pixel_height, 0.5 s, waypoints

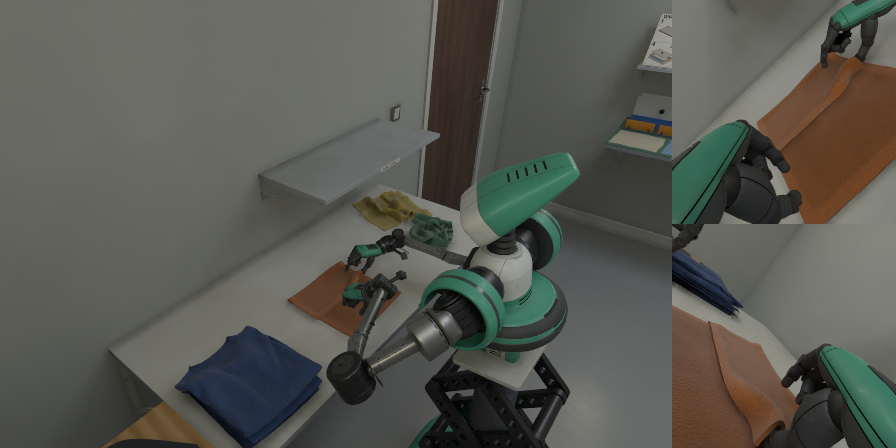R 44 1130 1463, -56 79 -23, -74 -61 -30, 32, tips 15 15 125, 15 79 125, 6 44 74, -10 40 66, -22 39 59. L 51 1070 1188, -8 99 10, 64 13 -76, 11, tips 15 -28 124, 15 -66 125, 6 -44 74, -10 -40 66, -21 -39 59. Base. Camera 1170, -1 53 85, 100 2 0

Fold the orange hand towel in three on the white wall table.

R365275047500500500501t500500500i500500500m500500500r500500499l500500500 L357307100500500500499t500500500i500500500m500500499r500500500l500500500 B500500500
